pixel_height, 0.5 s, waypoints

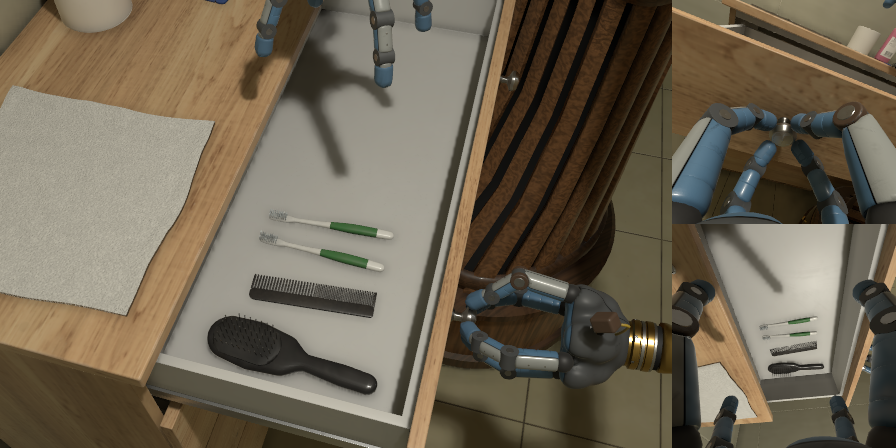R 6 568 715, -6 98 -21, 38 -17 -91, 195, tips 0 -110 179, 109 0 179, 0 109 179, -109 0 179. L 166 784 419, -95 14 26, -1 -90 44, 32, tips 0 24 174, 26 1 176, 0 -27 176, -26 1 176. Camera 837, -1 81 59, 100 1 0

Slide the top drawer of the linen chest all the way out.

R344030268500500500500 L522330052500500500531t500520503i518499502m500483501r481499502
